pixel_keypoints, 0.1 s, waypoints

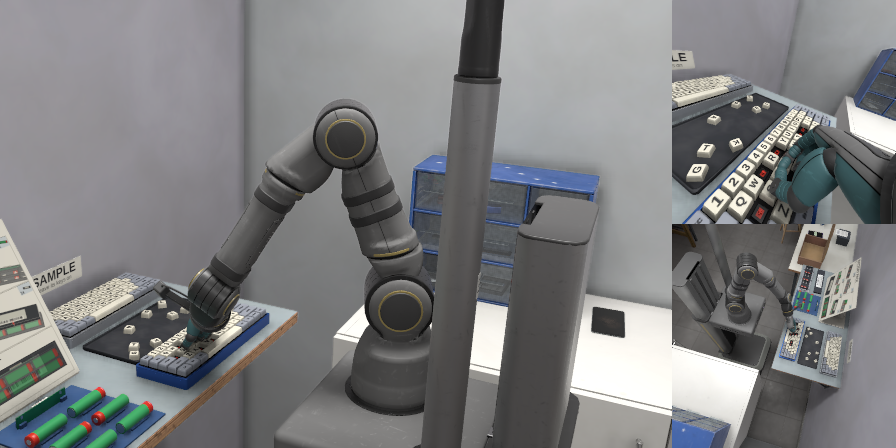R -256 212 1276, -52 76 39, 33 -25 91, 0, tips 15 33 90, 16 42 91, 6 37 57. Base. Camera 635, 4 -95 -31

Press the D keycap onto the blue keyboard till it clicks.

R385597497350675496357666499t500494500i499508500m500500501 B500500500
